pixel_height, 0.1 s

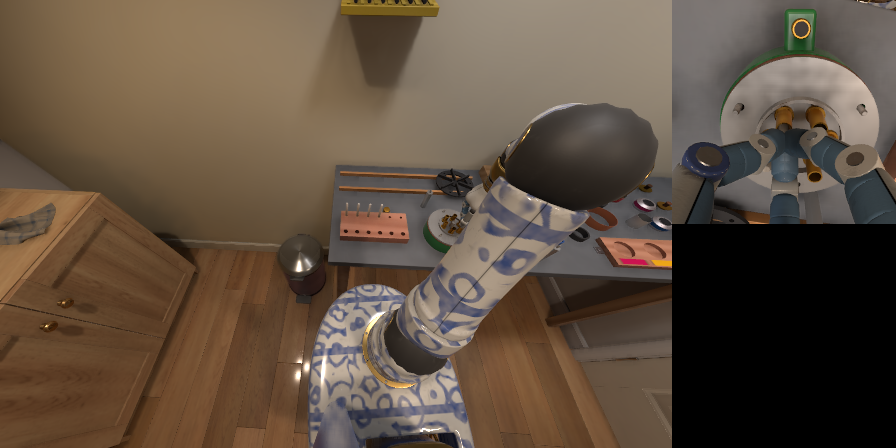R 397 561 388, 1 100 1, -93 0 36, 0, tips 0 -6 147, 5 4 147, -5 3 147. Base. Camera 672, 0 83 56, 100 0 0

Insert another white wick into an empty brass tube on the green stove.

R464223101500500500500t500506498i492494496m508494496 B500500500
